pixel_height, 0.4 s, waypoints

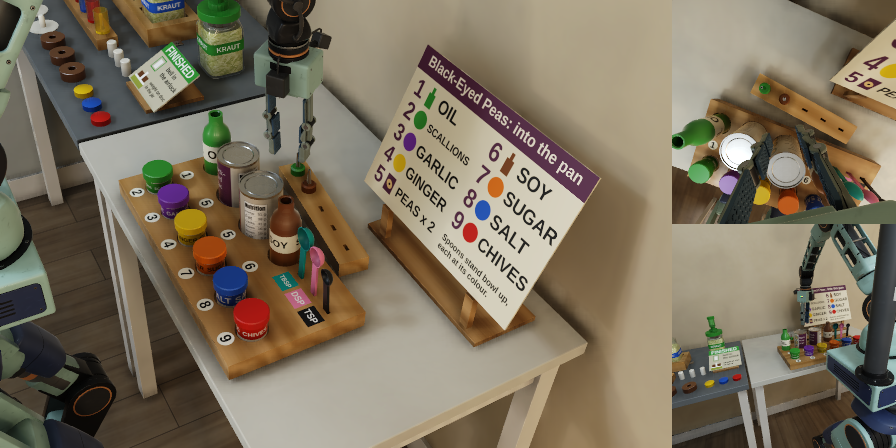R -38 788 1112, 2 100 4, 92 0 -39, 42. Base. Camera 951, 3 65 76, 100 -5 0

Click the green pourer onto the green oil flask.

R296132131497504502500 B500500500
